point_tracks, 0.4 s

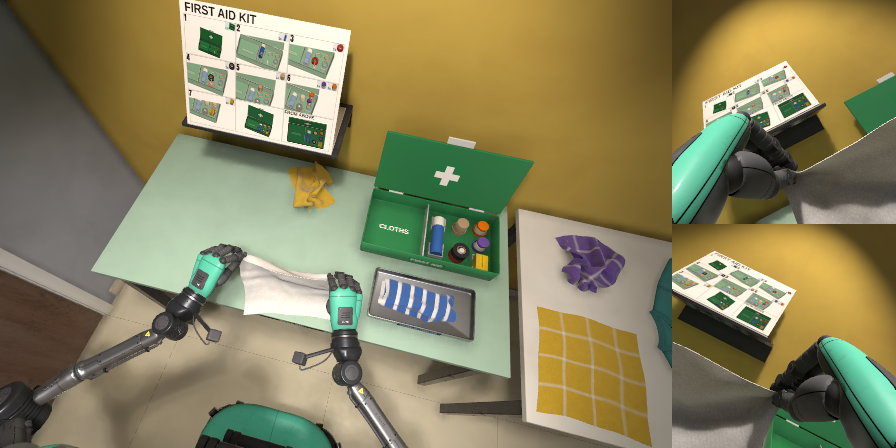R -9 137 838, -15 -45 88, 13 -89 -44, 0, tips 14 43 124, 22 51 126, 4 49 126, -13 47 121, -28 49 109. L -243 81 853, 45 -32 84, -23 86 45, 0, tips 14 -40 125, 21 -50 126, 4 -48 127, -13 -47 122, -28 -49 109. Base. Camera 1019, 5 -48 -87
0: (339.5, 310.6, 0.733)
1: (331.1, 281.1, 0.842)
2: (332.0, 274.6, 0.834)
3: (0.014, 0.043, 0.124)
4: (0.022, 0.051, 0.126)
5: (0.004, 0.049, 0.126)
6: (-0.013, 0.047, 0.121)
7: (-0.028, 0.049, 0.109)
10: (203.2, 276.1, 0.753)
11: (239.3, 258.1, 0.858)
12: (240.1, 251.6, 0.848)
13: (0.014, -0.040, 0.125)
14: (0.021, -0.050, 0.126)
15: (0.004, -0.048, 0.127)
16: (-0.013, -0.047, 0.122)
17: (-0.028, -0.049, 0.109)
base: (0.000, 0.000, 0.000)

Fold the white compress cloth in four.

0: (342.3, 300.8, 0.694)
1: (332.4, 274.6, 0.807)
2: (333.5, 267.3, 0.799)
3: (0.016, 0.056, 0.120)
4: (0.020, 0.040, 0.122)
5: (0.004, 0.043, 0.124)
10: (198.2, 264.4, 0.714)
11: (236.2, 250.5, 0.822)
12: (237.3, 243.4, 0.814)
13: (0.017, -0.055, 0.120)
14: (0.020, -0.040, 0.122)
15: (0.005, -0.042, 0.123)
16: (-0.013, -0.048, 0.122)
